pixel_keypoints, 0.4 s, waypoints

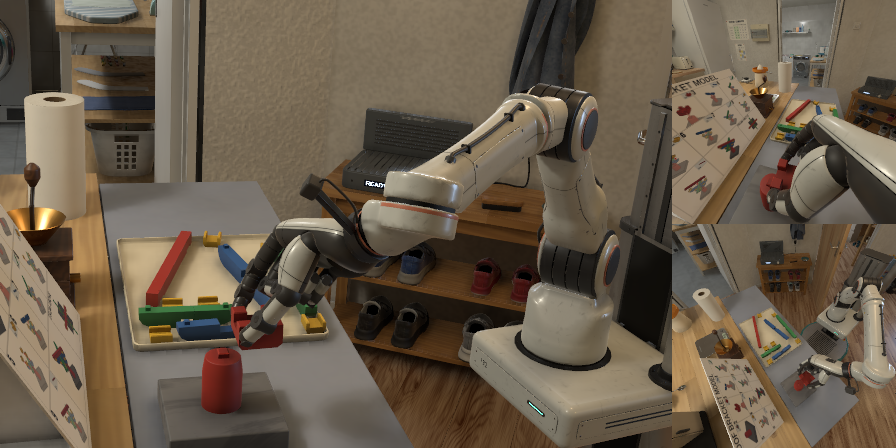R -113 118 1232, -61 78 15, -26 -38 89, 31, tips 21 31 177, 21 102 178, 9 64 89, -15 61 79, -31 59 72. Base. Camera 709, 7 -93 -35

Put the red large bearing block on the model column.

R449535497393654501389634491t502523495i503477495m500500500r500500500l501500500 B500500500
